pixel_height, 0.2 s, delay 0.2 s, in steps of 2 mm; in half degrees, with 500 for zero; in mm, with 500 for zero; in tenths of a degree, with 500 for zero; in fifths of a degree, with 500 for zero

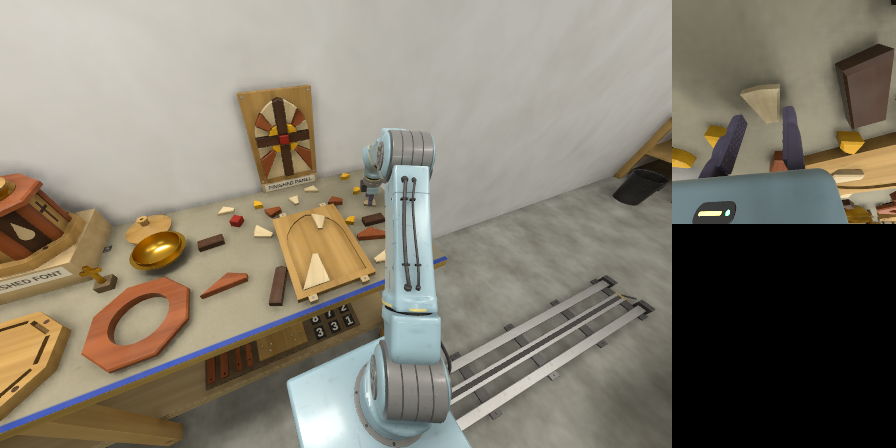R 133 586 714, 0 100 0, 8 0 -100, 44. Base. Head -22 45. Camera 1456, 0 71 71, 100 0 0

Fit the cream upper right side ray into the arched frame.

R368203428500500500483 B500500500
